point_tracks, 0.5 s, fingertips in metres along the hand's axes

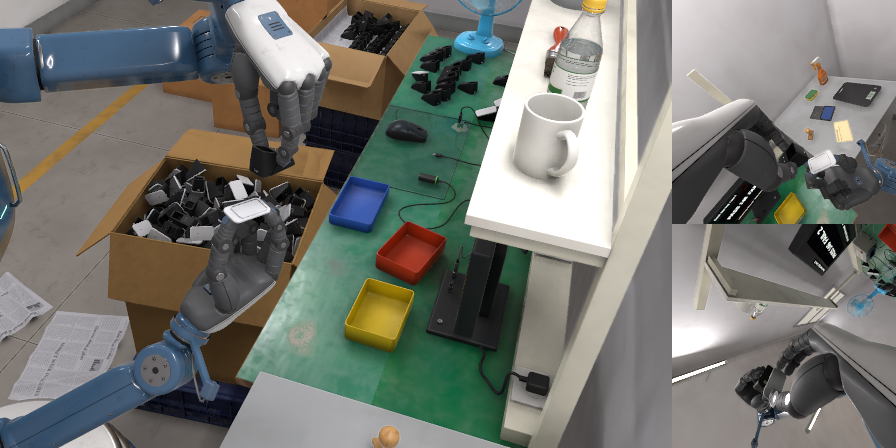R -129 -3 1005, 13 -82 -56, 75 -30 60, 40, tips 21 35 177, 33 97 178, 9 97 178, -14 57 94, -31 56 85. L -87 -107 956, -5 82 57, -74 -42 54, 12, tips 22 -43 176, 22 -88 178, 10 -64 89, -15 -60 79, -31 -60 72. Camera 1091, 4 -77 -64
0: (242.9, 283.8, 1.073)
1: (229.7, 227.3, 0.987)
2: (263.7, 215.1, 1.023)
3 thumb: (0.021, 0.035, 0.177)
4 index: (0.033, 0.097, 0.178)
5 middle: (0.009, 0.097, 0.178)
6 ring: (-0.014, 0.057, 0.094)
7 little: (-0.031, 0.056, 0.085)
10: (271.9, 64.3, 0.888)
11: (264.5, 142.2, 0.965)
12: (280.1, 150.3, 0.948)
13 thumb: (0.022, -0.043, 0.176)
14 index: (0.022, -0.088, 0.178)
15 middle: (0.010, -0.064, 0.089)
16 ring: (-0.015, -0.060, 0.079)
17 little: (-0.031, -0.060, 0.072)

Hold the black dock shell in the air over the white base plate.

0: (242.7, 283.8, 1.073)
1: (229.5, 227.1, 0.987)
2: (263.6, 215.0, 1.023)
7 little: (-0.030, 0.056, 0.084)
10: (255.4, 102.3, 0.886)
11: (245.6, 176.4, 0.962)
12: (254.2, 183.2, 0.951)
13 thumb: (0.024, -0.067, 0.169)
14 index: (0.026, -0.064, 0.170)
15 middle: (0.009, -0.063, 0.089)
16 ring: (-0.015, -0.061, 0.079)
